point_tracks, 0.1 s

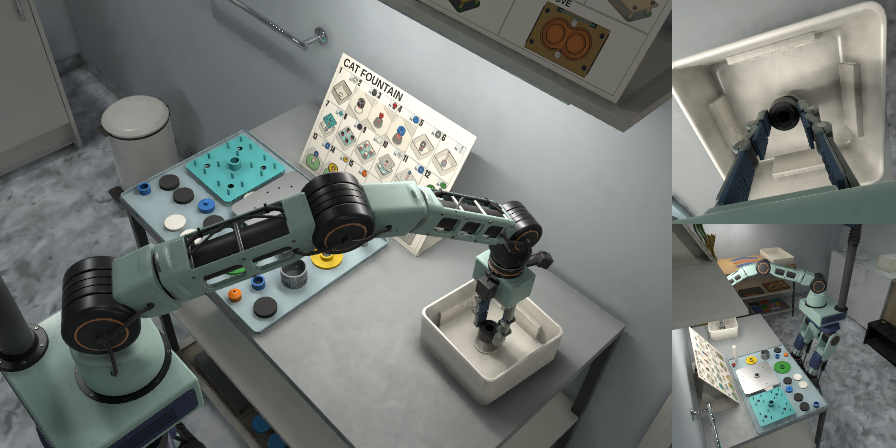R 302 199 1396, 0 69 72, 57 59 -57, 40. Base. Camera 1205, -1 -69 -72
0: (499.3, 286.2, 1.309)
1: (478.8, 314.7, 1.413)
2: (500.3, 335.4, 1.378)
base: (0.000, 0.000, 0.000)

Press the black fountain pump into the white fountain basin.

0: (499.1, 287.2, 1.306)
1: (480.3, 317.3, 1.407)
2: (498.3, 334.7, 1.378)
